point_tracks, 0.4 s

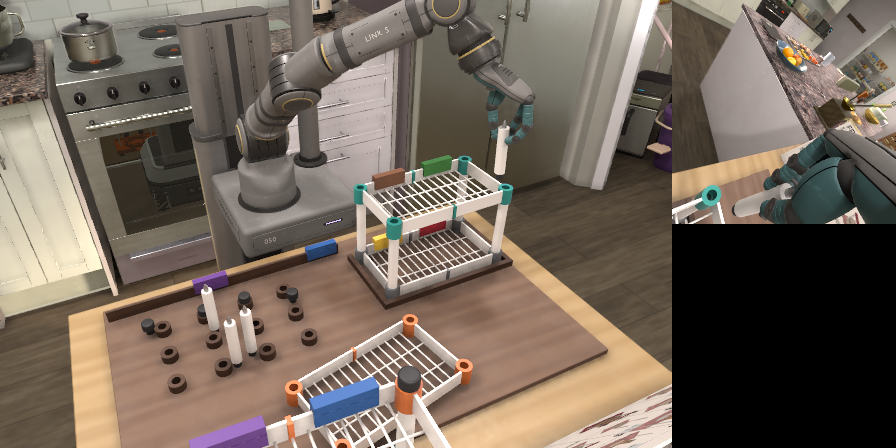R 265 -139 848, 3 82 58, 81 32 -49, 8, tips 12 25 105, 20 43 106, 4 48 105. Base. Camera 663, -3 -82 -57
0: (517.8, 57.3, 0.779)
1: (496.2, 131.5, 0.855)
2: (513.6, 135.8, 0.841)
3: (0.012, 0.025, 0.105)
4: (0.020, 0.043, 0.106)
5: (0.004, 0.048, 0.105)
base: (0.000, 0.000, 0.000)

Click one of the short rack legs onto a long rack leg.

0: (527.7, 68.8, 0.806)
1: (508.4, 140.4, 0.880)
2: (520.6, 143.4, 0.870)
3: (0.014, 0.042, 0.100)
4: (0.018, 0.038, 0.103)
5: (0.005, 0.043, 0.103)
